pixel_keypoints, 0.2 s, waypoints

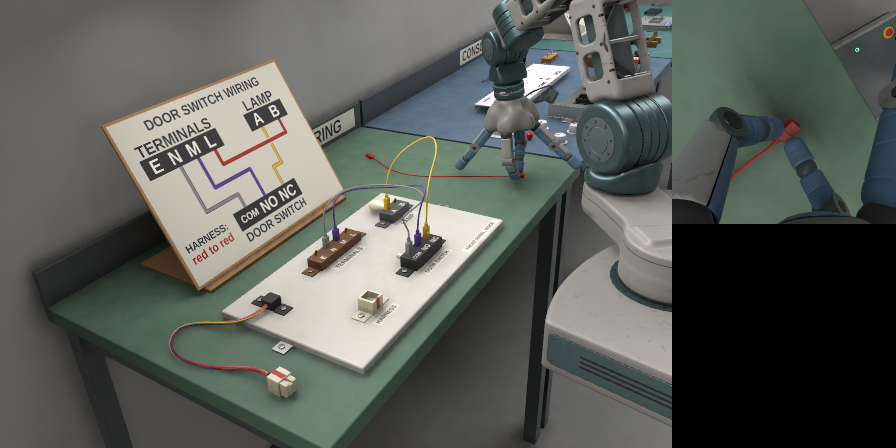R 379 -114 1364, 20 89 41, -47 45 -76, 9, tips 0 -14 157, 121 0 141, 0 14 157, -121 0 141. Base. Camera 601, -8 -88 -47

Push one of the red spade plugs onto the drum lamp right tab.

R670325500685404489680410494t500501500i501500500m500498499r500500500 B500500500
